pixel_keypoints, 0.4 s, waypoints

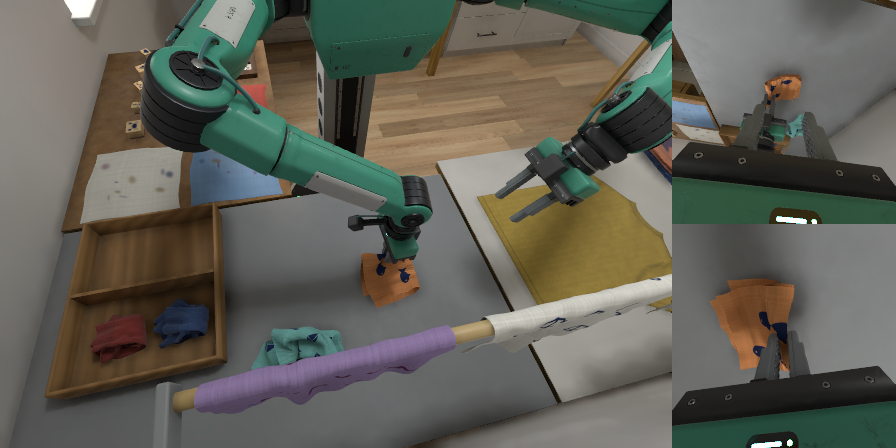R 122 71 730, -4 53 85, -24 -83 51, 11. L 332 -37 596, -51 55 66, 24 83 -50, 45. Base. Camera 719, 3 -52 -85

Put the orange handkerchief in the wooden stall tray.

R571504418559554433556540427 L736406500
